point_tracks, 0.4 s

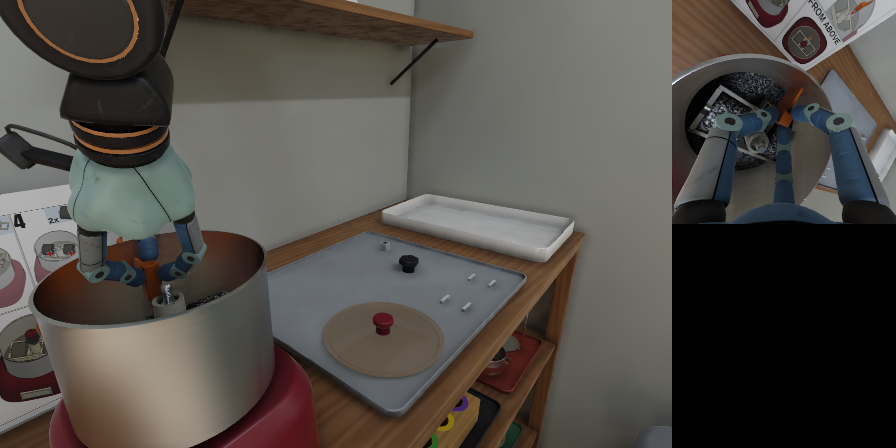R -188 42 374, -23 67 70, 58 -48 66, 16, tips 0 -15 146, 15 9 146, -13 8 147. Base. Camera 385, -2 -95 -33
0: (131.1, 173.2, 0.290)
1: (132.6, 274.5, 0.362)
2: (165.1, 254.6, 0.386)
3: (0.000, -0.015, 0.146)
4: (0.015, 0.009, 0.146)
5: (-0.013, 0.008, 0.147)
base: (0.000, 0.000, 0.000)

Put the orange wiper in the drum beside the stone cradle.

0: (130.6, 190.1, 0.292)
1: (140.8, 281.4, 0.371)
2: (159.8, 269.2, 0.385)
3: (0.000, -0.008, 0.143)
4: (0.003, 0.005, 0.140)
5: (-0.002, 0.001, 0.140)
